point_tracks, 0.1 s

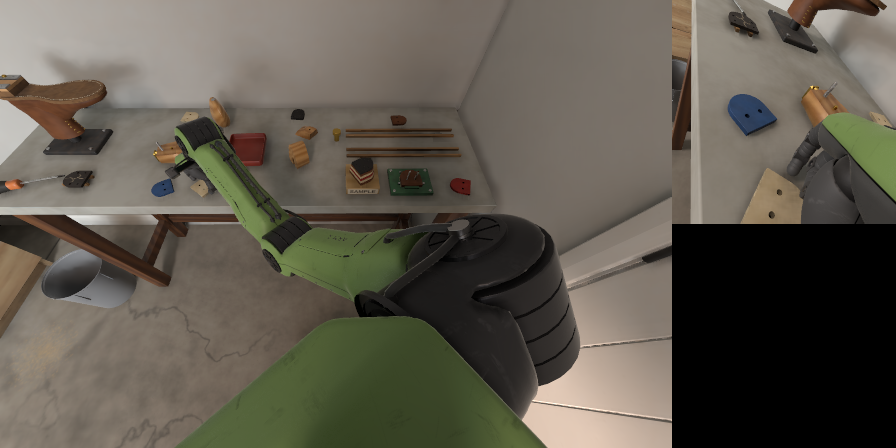R -369 -108 681, -3 55 83, -80 -51 32, 41, tips 15 8 117, 15 85 118, 6 43 74, -10 40 66. Base. Camera 539, 0 -52 -85
0: (179.9, 149.1, 0.581)
1: (208.4, 189.1, 0.671)
2: (194.6, 178.9, 0.691)
3: (0.015, 0.008, 0.117)
4: (0.015, 0.085, 0.118)
5: (0.006, 0.043, 0.074)
6: (-0.010, 0.040, 0.066)
base: (0.000, 0.000, 0.000)

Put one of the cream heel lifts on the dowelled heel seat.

0: (181.0, 150.1, 0.584)
1: (209.3, 189.8, 0.674)
2: (195.6, 179.6, 0.693)
